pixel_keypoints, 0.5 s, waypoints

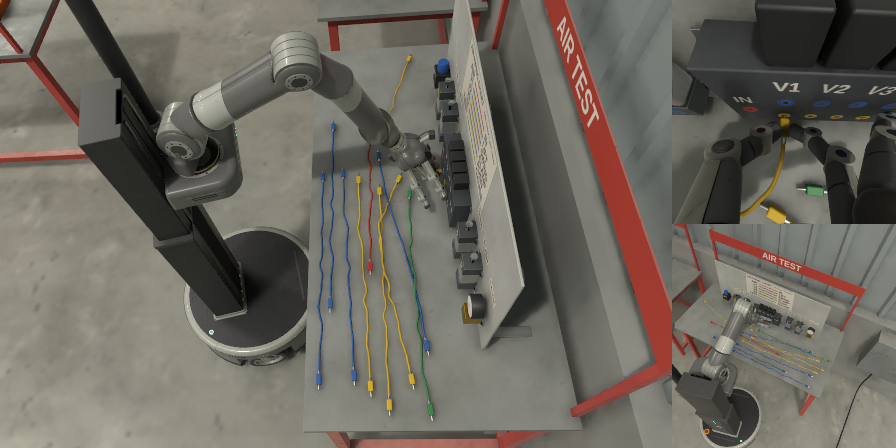R 310 -174 1571, 71 36 61, -2 87 -49, 6, tips 0 -14 175, 30 121 160, 0 15 178, -30 126 155. Base. Camera 1368, -8 -49 -87

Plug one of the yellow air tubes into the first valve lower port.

R578390500601413498602419501t500528485i500505495m500455471r500500500 B500500500
